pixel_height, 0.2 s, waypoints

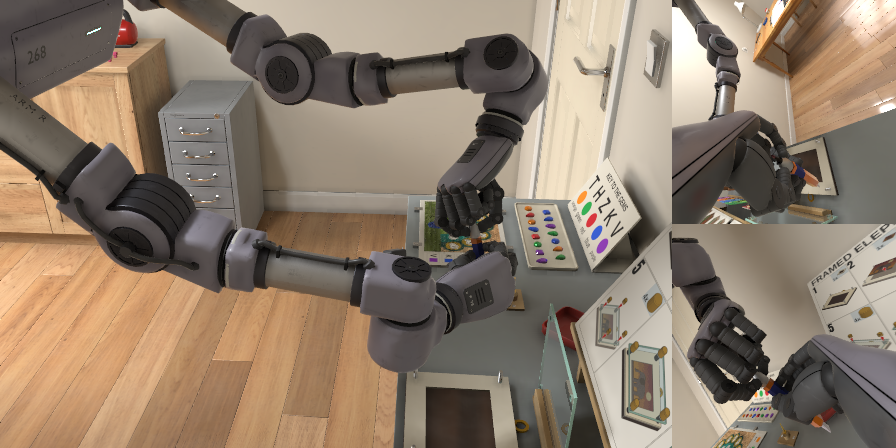R 187 519 832, 16 26 95, 95 -30 -8, 8, tips 15 34 124, 21 58 125, 5 57 125, -12 43 56, -28 40 51. L 182 495 842, 22 92 -32, 92 -9 37, 2, tips 15 -34 108, 22 -58 109, 5 -44 70, -11 -40 62, -27 -38 56. Base. Camera 712, -1 49 87, 100 3 0

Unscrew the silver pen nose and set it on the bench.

R479253193500500500492t505534483i499483492m500479487r500499500l500500500 L476235217489452517498t501495498i500505498m500500497r500500497l500500498 B500500500
